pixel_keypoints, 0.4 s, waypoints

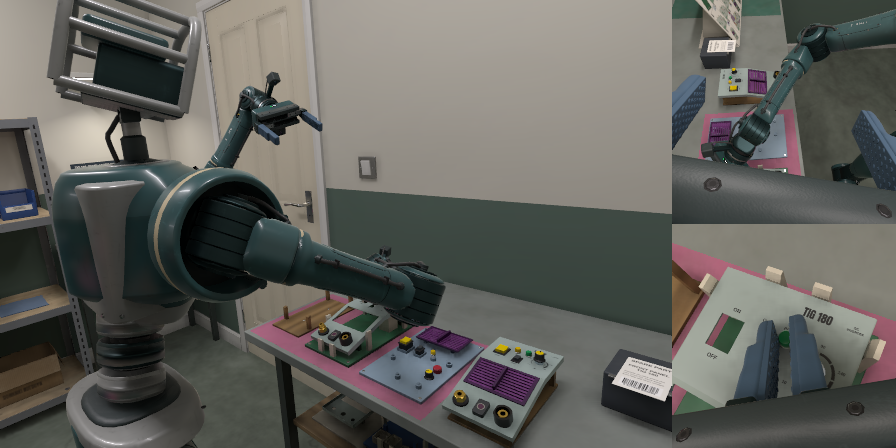R 128 204 1158, 19 47 86, 98 -3 -19, 10. L -91 -216 991, 61 53 -59, -79 37 -48, 110. Base. Camera 547, -7 -97 -22

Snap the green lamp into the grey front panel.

R541584501537609501553609499 L436334502438373502484352502 B500500500
